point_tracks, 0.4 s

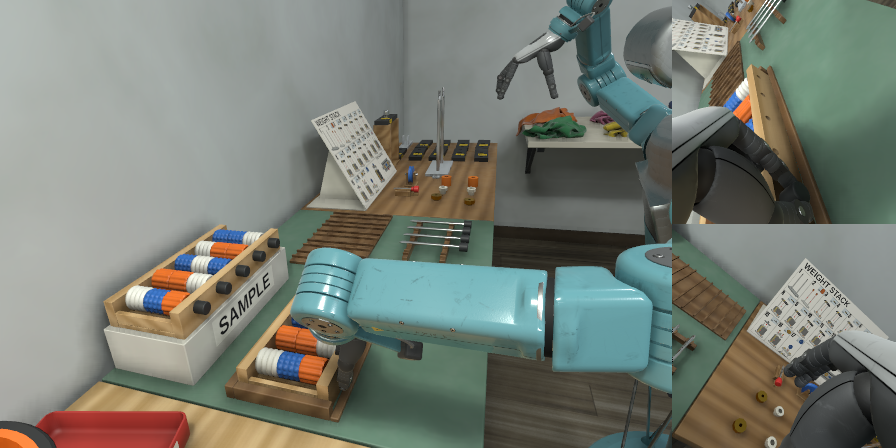R 455 -310 1036, 7 93 37, -88 -12 46, 96, tips 15 -12 123, 21 106 124, 4 106 125. L 13 202 593, -8 90 42, -18 40 -90, 6, tips 17 -32 124, 16 -61 125, 6 -45 63. Base. Camera 447, -7 -93 -37
0: (531.0, 38.4, 0.991)
1: (552.8, 92.6, 1.009)
2: (500.2, 93.3, 1.062)
3: (0.015, -0.012, 0.123)
4: (0.021, 0.106, 0.124)
5: (0.004, 0.106, 0.125)
10: (353.7, 298.0, 0.542)
11: (343.1, 377.8, 0.581)
12: (346.1, 364.3, 0.604)
13: (0.017, -0.032, 0.124)
14: (0.016, -0.061, 0.125)
15: (0.006, -0.045, 0.063)
base: (0.000, 0.000, 0.000)

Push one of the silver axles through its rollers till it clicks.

0: (530.8, 38.5, 0.991)
1: (552.6, 92.7, 1.009)
2: (500.0, 93.4, 1.063)
10: (348.8, 296.9, 0.544)
11: (338.4, 374.8, 0.585)
12: (340.8, 364.5, 0.603)
13: (0.020, -0.062, 0.111)
14: (0.021, -0.032, 0.112)
